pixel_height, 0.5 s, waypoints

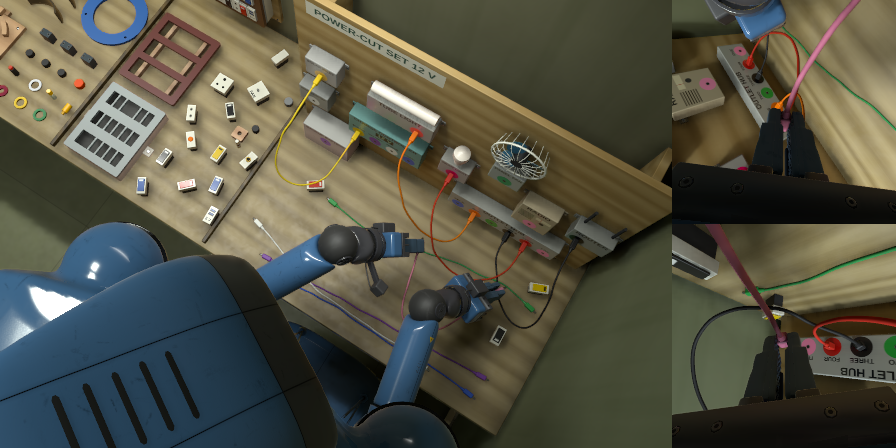R 343 1426 249, 77 59 25, -45 23 86, 10. L 157 1328 330, 74 66 15, -68 72 14, 10. Base. Camera 1530, -1 96 27, 100 1 0

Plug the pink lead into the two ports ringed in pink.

R526275094493443502490 L507247199504521469490 B500500500
